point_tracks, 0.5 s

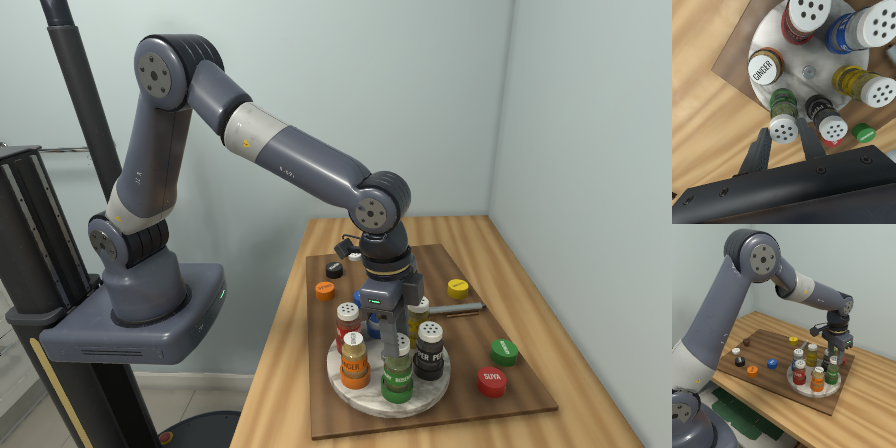R 93 176 578, 16 91 38, 46 -41 79, 37. Base. Camera 556, -6 -90 -43
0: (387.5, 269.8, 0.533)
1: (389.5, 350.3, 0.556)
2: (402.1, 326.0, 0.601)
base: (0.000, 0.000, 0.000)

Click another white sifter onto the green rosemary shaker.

0: (387.7, 270.1, 0.535)
1: (391.3, 347.4, 0.563)
2: (400.9, 328.7, 0.598)
